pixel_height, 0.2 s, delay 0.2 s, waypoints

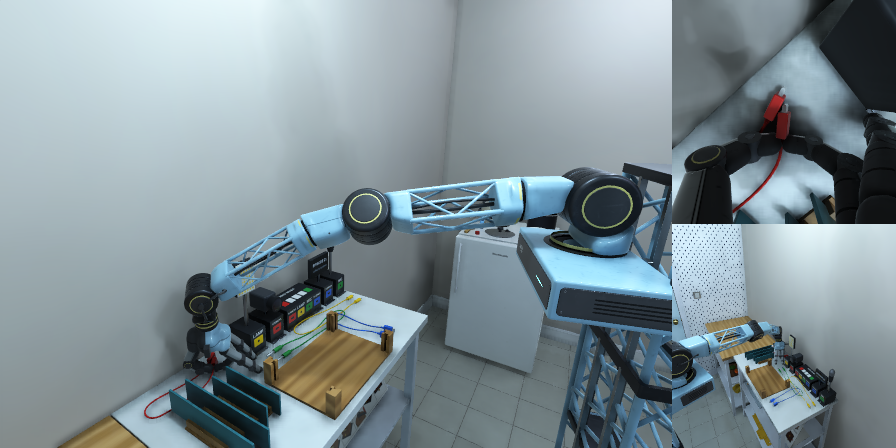R -345 705 892, -3 98 20, 98 -1 22, 0, tips 0 -15 157, 30 108 170, 0 8 159, -30 123 158. Camera 710, 0 28 96, 100 -1 0

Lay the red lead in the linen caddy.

R214368008500499502500t500520487i500496502m500470477r500492506
